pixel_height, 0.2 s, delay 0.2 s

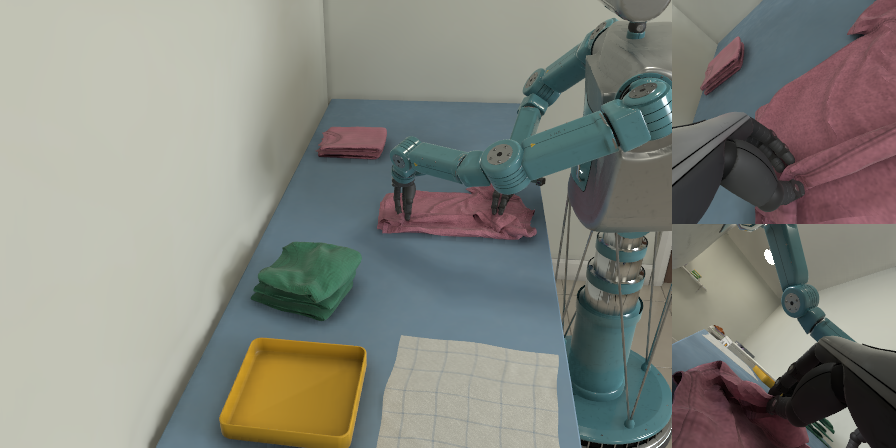R 391 911 1553, -34 64 -69, -29 -77 -58, 0, tips 16 36 124, 21 49 125, 4 47 126. L 150 937 1598, 3 98 -18, 17 -18 -97, 22, tips 15 -29 124, 21 -65 125, 4 -67 125. Base. Camera 966, -2 52 86, 100 4 0

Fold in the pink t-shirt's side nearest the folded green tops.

R498209055t504535482i497477488m501488493 L404211031500500500505t500503500i499497500m500499500
